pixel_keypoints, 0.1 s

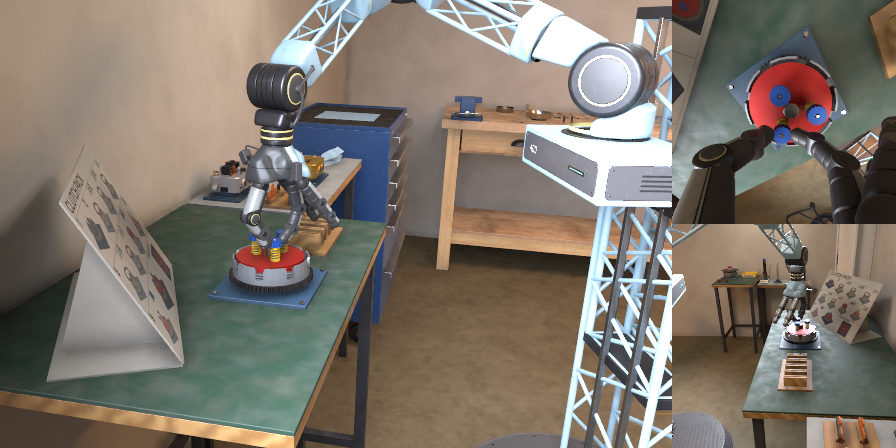R -114 21 1211, -4 95 31, 73 -18 66, 20, tips 0 -25 175, 30 123 158, 0 18 177, -30 124 158. Base. Camera 1353, 3 -95 -30

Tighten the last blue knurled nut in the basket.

R440424500434517505445514494t500526489i500492506m500464481r500492507 B500500500
